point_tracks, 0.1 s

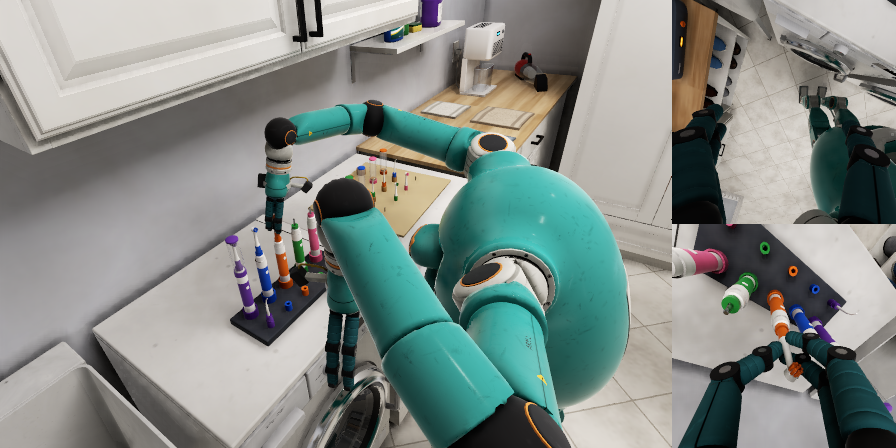R -153 5 1022, -13 89 45, 1 45 -89, 0, tips 0 -9 145, 12 10 147, -12 1 145. L 26 175 627, 7 83 55, 27 -54 79, 126, tips 0 75 145, 12 -74 147, -12 -74 147. Base. Camera 772, -7 -83 -55
0: (276.6, 180.2, 0.968)
1: (274.2, 223.1, 1.031)
2: (273.1, 226.8, 1.013)
3: (0.000, -0.009, 0.145)
4: (0.012, 0.010, 0.147)
5: (-0.012, 0.001, 0.145)
10: (347.8, 277.5, 0.561)
11: (362.3, 303.6, 0.685)
12: (339.4, 377.1, 0.569)
13: (0.000, 0.075, 0.145)
14: (0.012, -0.074, 0.147)
15: (-0.012, -0.074, 0.147)
base: (0.000, 0.000, 0.000)

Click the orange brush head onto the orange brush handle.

0: (276.5, 181.2, 0.970)
1: (274.2, 224.0, 1.033)
2: (273.2, 227.6, 1.015)
3: (0.000, -0.003, 0.142)
4: (0.012, 0.003, 0.144)
5: (-0.012, -0.001, 0.143)
10: (347.5, 277.6, 0.562)
11: (362.1, 303.7, 0.686)
12: (339.2, 377.2, 0.569)
